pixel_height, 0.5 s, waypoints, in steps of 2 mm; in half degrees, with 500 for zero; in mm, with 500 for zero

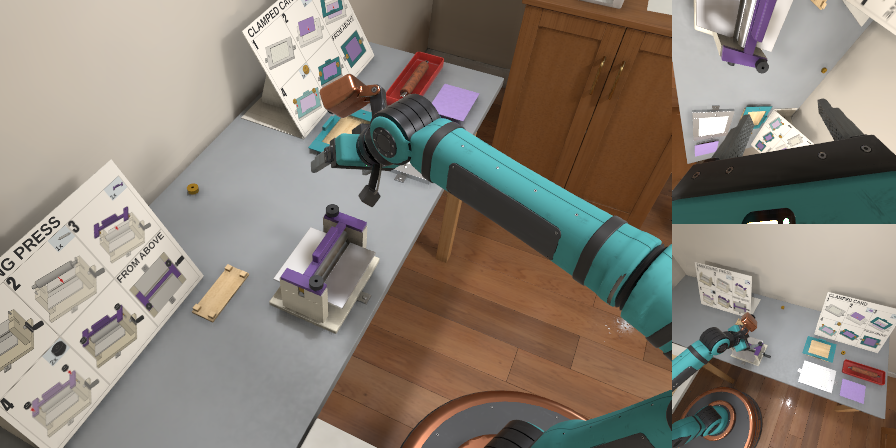R 5 736 793, -42 77 48, -91 -32 -27, 90. Camera 1795, -1 75 67, 100 1 0

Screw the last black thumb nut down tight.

done
